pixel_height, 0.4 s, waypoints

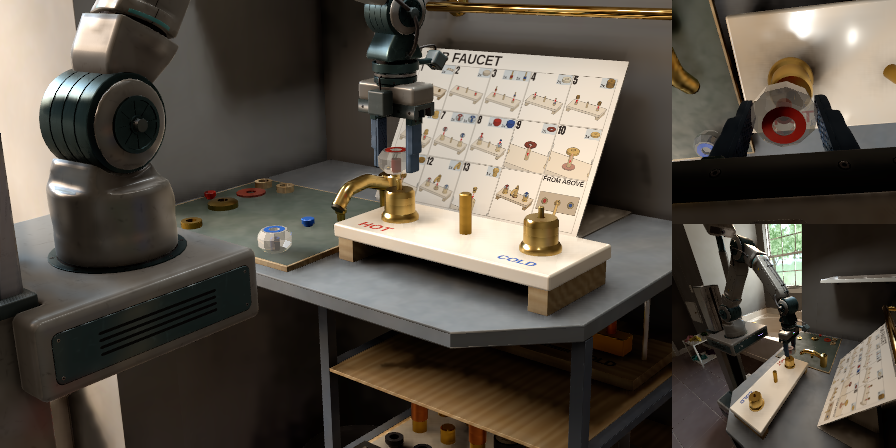R 78 348 1425, -1 100 0, 72 1 -70, 53. Base. Camera 496, -1 30 95, 100 4 0

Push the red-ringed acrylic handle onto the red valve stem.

R398171133499500499490 B500500500
